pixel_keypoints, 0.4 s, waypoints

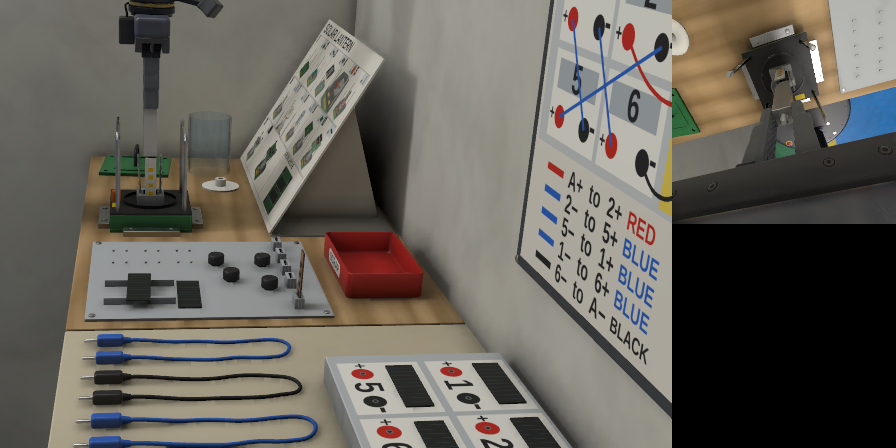R -265 -180 1432, -7 95 31, 19 32 -93, 19. Base. Camera 1283, 7 -95 -31

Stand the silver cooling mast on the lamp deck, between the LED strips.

R317235512316356505317360518 B500500500
